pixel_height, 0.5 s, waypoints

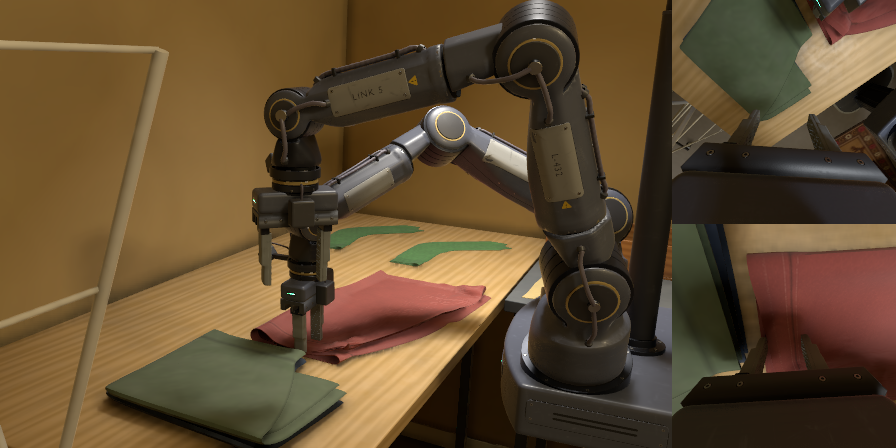R -34 487 1144, 3 100 4, 45 -5 89, 47. L -50 296 926, 0 100 1, 95 -1 31, 68. Base. Camera 507, 1 23 97, 100 -3 0

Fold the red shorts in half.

R308340016 L293272211
